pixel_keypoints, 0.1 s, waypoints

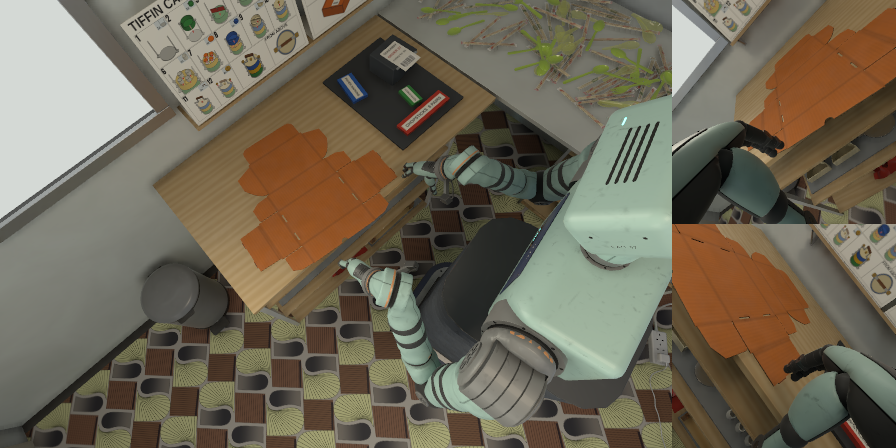R 238 -117 1002, 9 35 93, -79 -54 28, 81, tips 13 -10 103, 18 89 104, 3 90 105. L 63 130 895, 9 35 93, 79 54 -28, 81, tips 13 10 103, 18 -89 104, 3 -90 105. Base. Camera 1764, -9 -35 -93

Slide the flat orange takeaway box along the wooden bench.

R588405500 L522557501 B516522484
